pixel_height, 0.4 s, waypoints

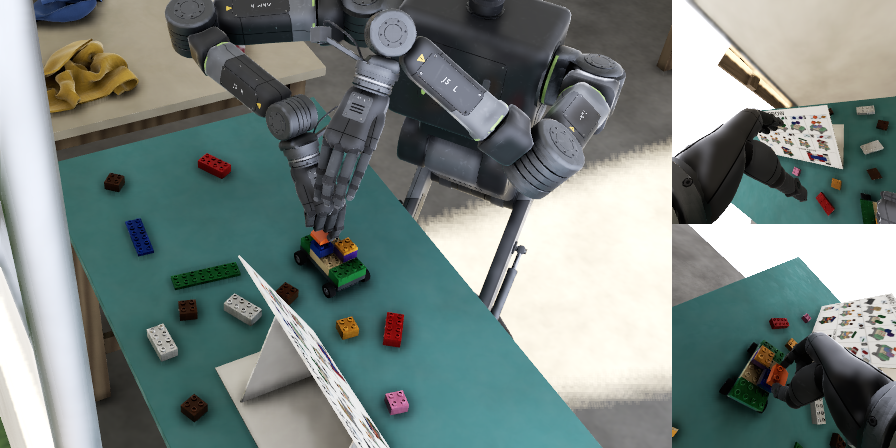R 79 1231 1275, 0 100 1, 58 1 -81, 14, tips 15 27 124, 15 67 125, 6 45 62, -11 43 56, -22 41 51. L 82 944 1101, 1 100 0, 43 0 90, 96, tips 15 12 123, 21 -106 124, 4 -106 125, -13 -107 122, -28 -104 102. Base. Camera 1341, 6 69 72, 100 -8 0

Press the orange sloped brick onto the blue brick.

R324233095499500500486t502521494i503480494m500500500r500500500l500500500 L338172397
